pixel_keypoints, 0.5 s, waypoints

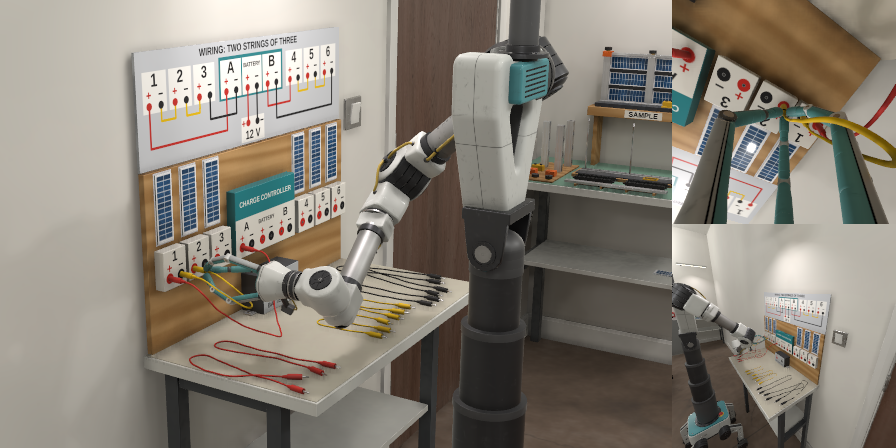R -268 101 2078, -86 -11 50, -51 23 -83, 5, tips 0 -9 199, 8 6 199, -7 4 199. Base. Camera 1631, 0 -96 -27

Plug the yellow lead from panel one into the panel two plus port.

R435534489398554496387561490t500492500i505502500m493503500 B500500500
